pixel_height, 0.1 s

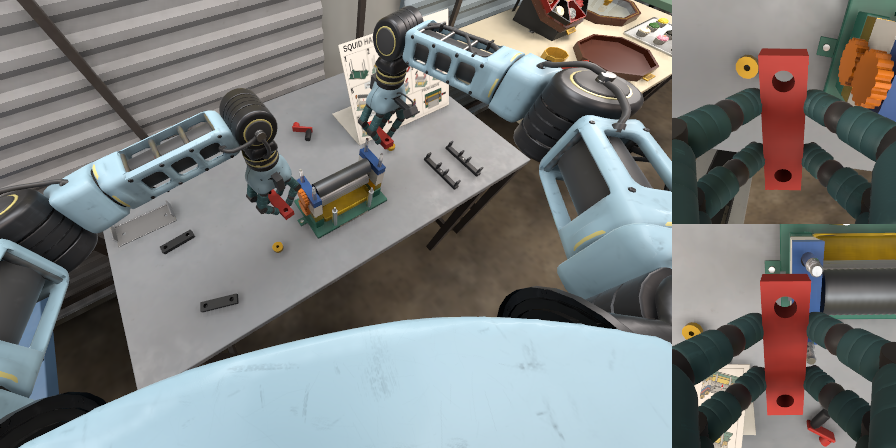R 111 464 509, 0 100 0, -85 0 -53, 17, tips 18 -16 130, 19 18 130, -19 17 131, -19 -16 130. L -133 488 319, 0 100 -1, 75 1 66, 17, tips 18 16 129, 19 -17 130, -19 -17 130, -19 16 130. Base. Camera 674, 0 88 47, 100 0 0

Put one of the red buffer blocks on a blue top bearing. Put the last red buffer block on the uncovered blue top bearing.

R379131210500500500485t500522490i500463477m500463477r500535478 L288178211501518500485t500481492i500535478m500535478r500467481 B500500500
